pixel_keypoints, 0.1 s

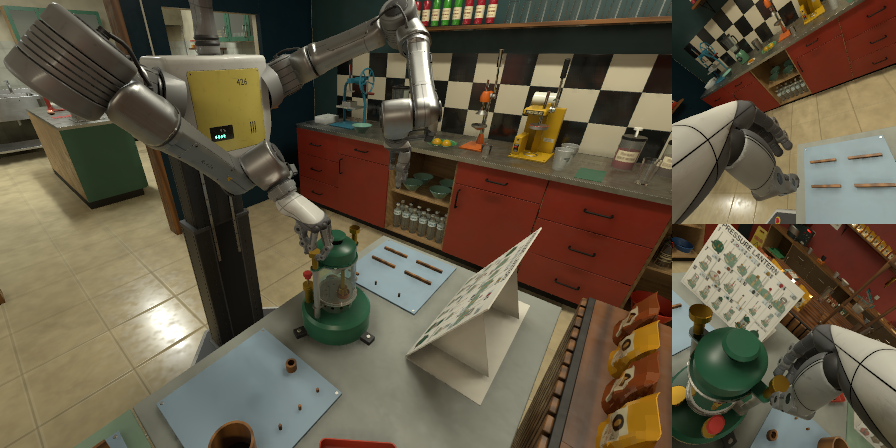R -52 63 750, 1 87 50, 86 25 -45, 19, tips 16 33 134, 26 68 135, 6 68 136, -11 47 60. L 193 -131 954, 1 87 49, -29 47 -83, 33, tips 14 -26 134, 25 -75 136, 7 -75 135, -11 -44 72. Base. Camera 700, 0 -88 -48

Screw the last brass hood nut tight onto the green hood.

R475470503476535500480541502t501523492i498490497m500489495r500500500 L566374500561438504564430496t500500500i500500500m500501500r500500500 B500500500
